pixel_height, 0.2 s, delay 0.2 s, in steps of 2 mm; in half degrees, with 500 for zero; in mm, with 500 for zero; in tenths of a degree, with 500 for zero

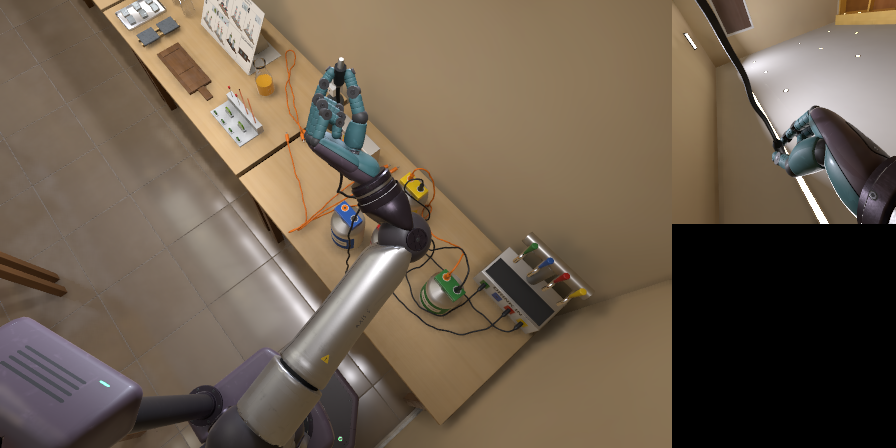R -1 437 378, 9 -65 75, -99 0 12, 2, tips 17 35 124, 16 59 126, 7 45 63, -10 43 56, -22 42 51. Base. Camera 2332, -1 93 37, 100 1 0

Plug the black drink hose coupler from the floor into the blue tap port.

R373063944499516500498t503529487i506470485m500500500
